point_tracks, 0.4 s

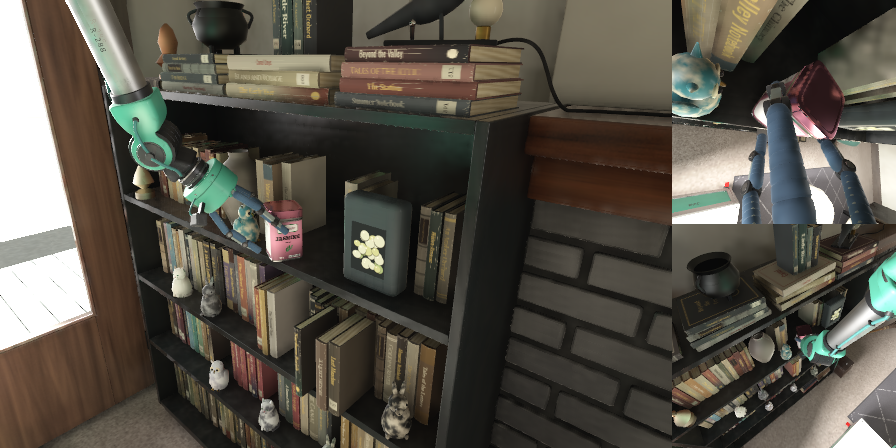R -147 17 949, 66 57 50, 66 -75 -1, 86. Camera 715, 1 -93 -36
0: (228.2, 198.7, 0.889)
1: (254.4, 248.3, 0.949)
2: (285.3, 212.8, 0.949)

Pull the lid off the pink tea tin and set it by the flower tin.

0: (234.2, 192.3, 0.889)
1: (254.0, 243.2, 0.944)
2: (283.0, 219.4, 0.951)
